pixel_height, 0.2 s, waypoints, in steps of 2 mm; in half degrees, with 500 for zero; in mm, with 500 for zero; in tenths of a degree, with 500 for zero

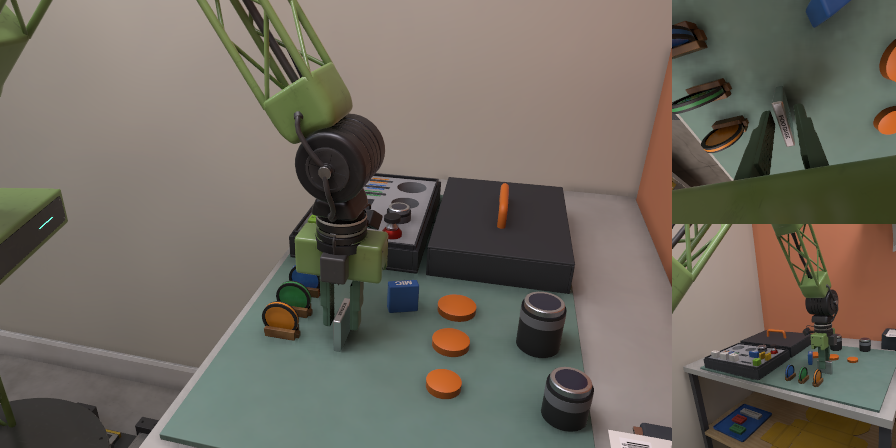R 3 478 662, 0 100 0, 96 0 -27, 26. Base. Camera 1332, 0 44 90, 100 1 0

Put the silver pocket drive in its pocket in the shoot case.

R341324427500501500474 B500500500
